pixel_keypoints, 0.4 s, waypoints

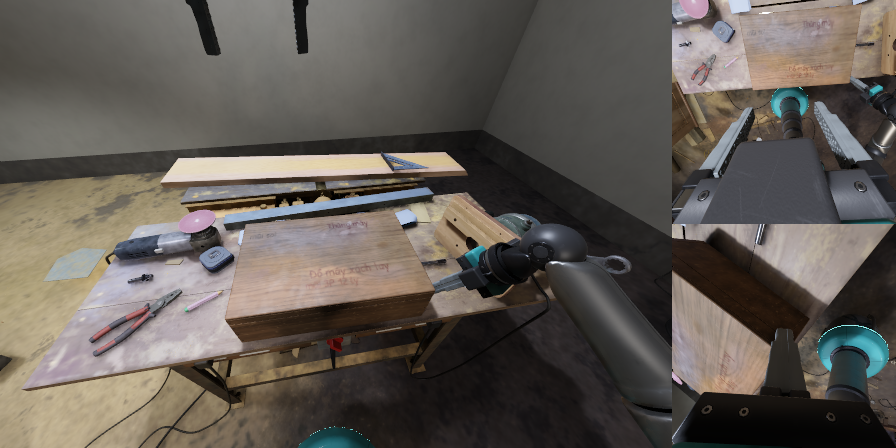R 227 142 504, -35 47 81, 46 84 -29, 0. L -82 -190 231, 0 74 68, 99 -11 12, 80. Camera 1334, 0 -74 -68

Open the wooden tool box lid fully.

R647565479596580486602597483 L377061502
